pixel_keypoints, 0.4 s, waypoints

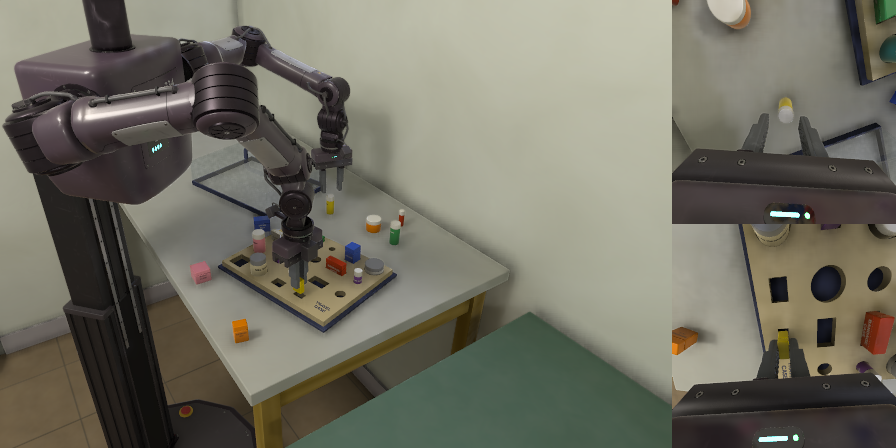R -84 128 1163, -2 86 51, 66 -37 65, 13. L -14 -109 1522, -2 86 51, -93 17 -32, 39. Base. Camera 771, 2 -86 -51

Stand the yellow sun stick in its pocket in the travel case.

R461517502458588504466581500 L495388501485447501504443501 B500500500
